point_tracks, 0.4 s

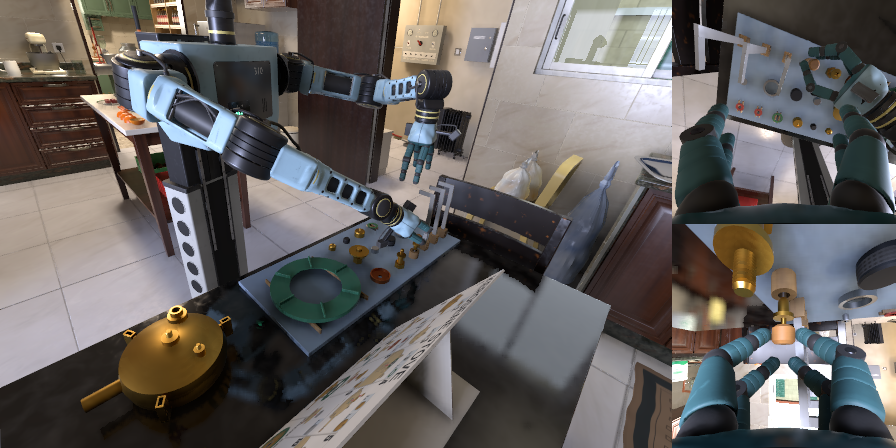R 240 23 864, 68 32 66, -49 -47 74, 24, tips 19 -21 131, 19 20 131, -19 13 131, -19 -13 131. L 224 -150 855, -6 86 51, -47 43 -77, 112, tips 19 66 131, 19 -66 131, -19 -66 131, -19 66 131. Base. Camera 1302, 5 -86 -51
0: (396.5, 217.0, 0.786)
1: (425.4, 235.0, 0.848)
2: (414.6, 227.3, 0.881)
3: (0.019, -0.021, 0.131)
4: (0.019, 0.020, 0.131)
5: (-0.019, 0.013, 0.131)
6: (-0.019, -0.013, 0.131)
10: (423.8, 125.8, 0.794)
11: (408.4, 176.8, 0.805)
12: (421.1, 163.1, 0.906)
13: (0.019, 0.066, 0.131)
14: (0.019, -0.066, 0.131)
15: (-0.019, -0.066, 0.131)
16: (-0.019, 0.066, 0.131)
base: (0.000, 0.000, 0.000)

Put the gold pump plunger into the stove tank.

0: (396.6, 217.0, 0.786)
1: (425.3, 234.8, 0.849)
2: (414.9, 227.4, 0.880)
3: (0.019, -0.020, 0.130)
4: (0.019, 0.018, 0.130)
5: (-0.019, 0.007, 0.130)
6: (-0.019, -0.007, 0.130)
10: (423.8, 125.8, 0.794)
11: (408.4, 176.9, 0.805)
12: (421.1, 163.1, 0.906)
